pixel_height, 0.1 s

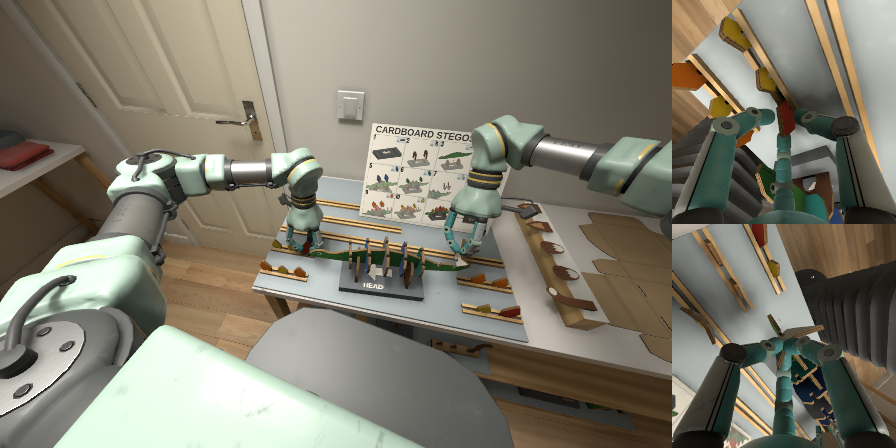R 295 433 305, -6 90 -42, -92 -22 -33, 1, tips 0 -10 145, 6 4 144, -8 4 145. L -83 525 385, -3 99 -13, 21 14 97, 24, tips 0 21 147, 17 -10 146, -17 -10 146. Base. Camera 585, 0 75 66, 100 0 0

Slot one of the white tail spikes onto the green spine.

R460248151489499501501t498516490i497499499m516482485 L307244060500500500501t500500500i500500500m501500500 B500500500
